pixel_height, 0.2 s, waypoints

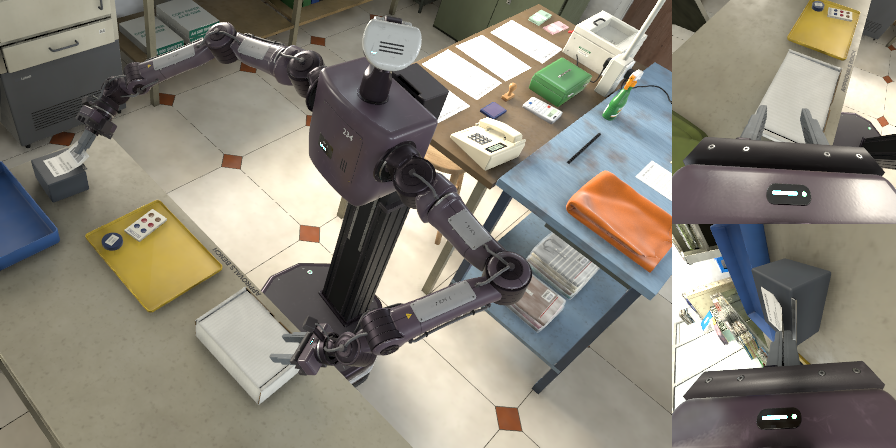R -530 1263 1274, -36 54 -76, 43 82 37, 0. L 93 1191 652, -67 67 31, 43 0 91, 48. Base. Camera 1364, 14 74 65, 98 -18 0

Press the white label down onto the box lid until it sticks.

R078144123500500500499 L281347172500500500500 B500500500
